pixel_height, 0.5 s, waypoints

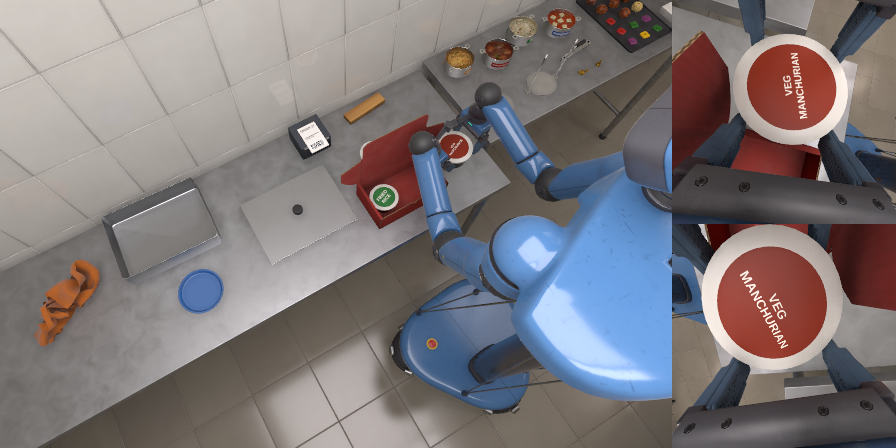R 409 1348 871, -5 100 -4, -58 0 81, 89. L 319 1352 806, 43 85 31, 58 0 -81, 89. Base. Camera 1496, -2 92 39, 100 2 0

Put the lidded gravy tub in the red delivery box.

R449150150499509500499 L422165146500510499499 B500500500
